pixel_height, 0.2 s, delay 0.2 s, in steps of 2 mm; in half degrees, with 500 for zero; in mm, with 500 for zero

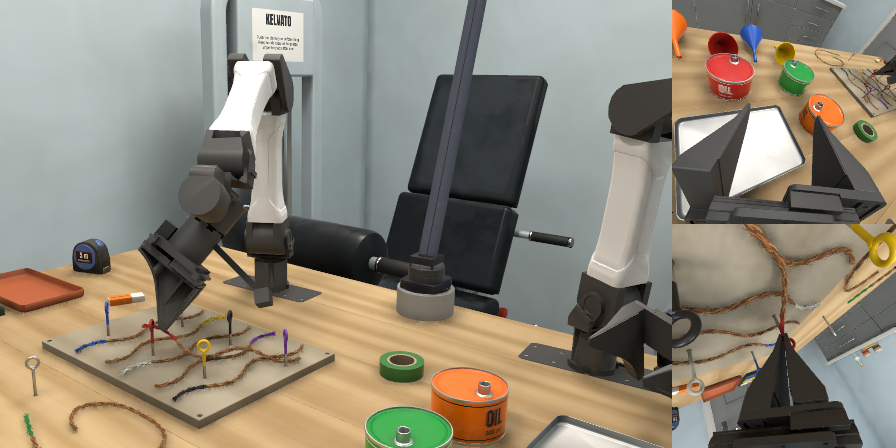R -235 348 892, -62 74 -25, 1 -31 -95, 3. L 304 288 652, -90 30 -31, -36 -15 92, 75. Camera 1208, 0 22 98, 100 -1 0

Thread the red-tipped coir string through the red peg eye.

R164321430499500501497
